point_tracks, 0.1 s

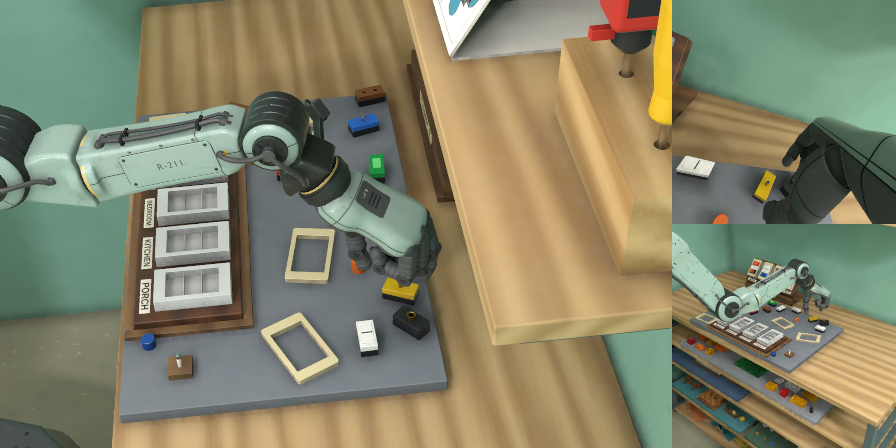R 73 52 1388, 8 64 76, 95 19 -26, 36, tips 20 18 149, 20 94 150, 8 52 90, -13 48 80. Camera 1071, -5 -73 -68
0: (388.3, 201.9, 1.297)
1: (371.3, 259.8, 1.395)
2: (413.9, 268.8, 1.381)
3: (0.020, 0.018, 0.149)
4: (0.020, 0.094, 0.150)
5: (0.008, 0.052, 0.090)
6: (-0.013, 0.048, 0.080)

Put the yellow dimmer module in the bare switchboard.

0: (394.2, 207.4, 1.313)
1: (378.5, 263.6, 1.413)
2: (420.4, 272.9, 1.397)
